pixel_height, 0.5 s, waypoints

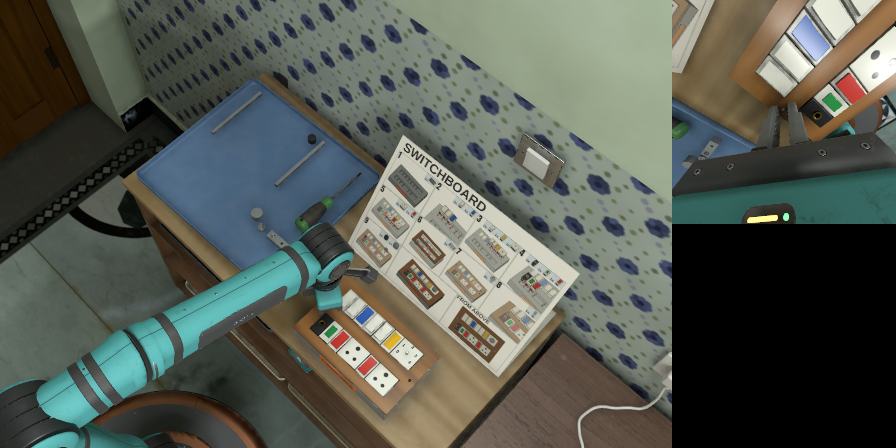R -19 1439 596, 0 100 0, 20 0 -98, 13. Camera 1500, 0 88 47, 100 0 0

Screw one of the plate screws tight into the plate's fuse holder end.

R325300061500552500487
